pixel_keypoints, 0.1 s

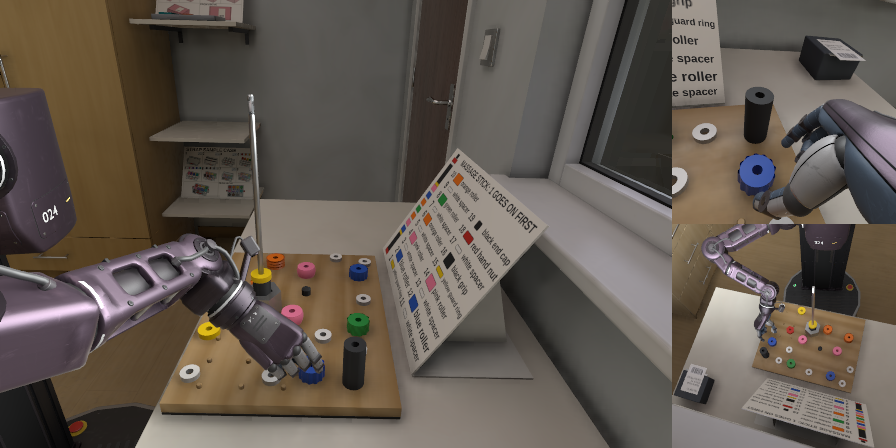R -50 186 559, 27 66 70, 78 28 -56, 33, tips 12 8 105, 12 71 106, 5 36 63, -8 34 55, -18 33 50. Base. Camera 472, 2 -91 -41

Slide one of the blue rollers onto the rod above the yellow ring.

R432634501451684502480713496t500500500i500500500m500500500r500500499l500500500
